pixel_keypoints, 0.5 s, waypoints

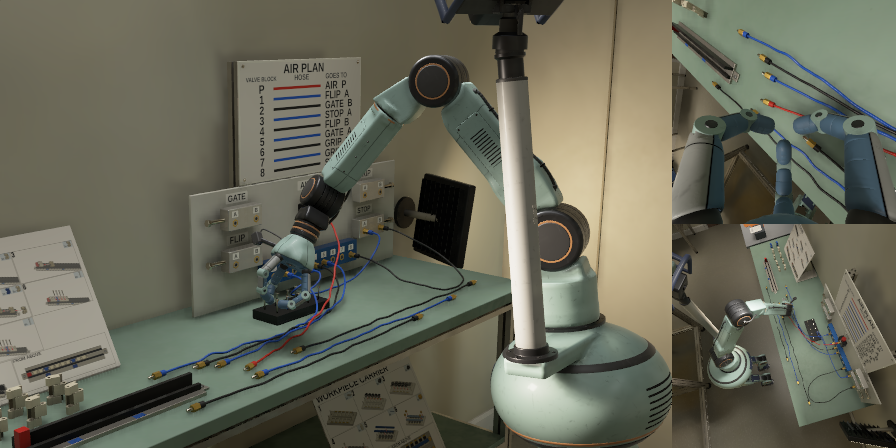R -133 163 1835, -42 88 -23, 55 44 71, 24, tips 0 -20 133, 17 10 132, -17 10 132. Base. Camera 659, 1 -98 -21

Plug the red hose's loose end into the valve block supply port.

R437594473416675466427684473t500500501i500500500m500500500
